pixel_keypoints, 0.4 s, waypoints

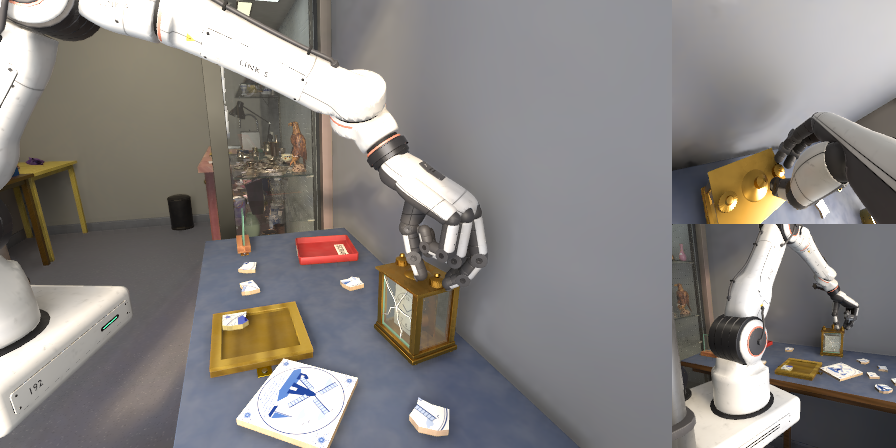R 161 77 561, 0 95 30, 89 14 -45, 25, tips 21 43 177, 33 90 178, 9 90 178, -14 57 93, -30 55 85. Base. Camera 398, -1 -96 -30

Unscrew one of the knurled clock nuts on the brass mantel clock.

R605462500587567495609573505t500507500i500494500m500494500l500500500
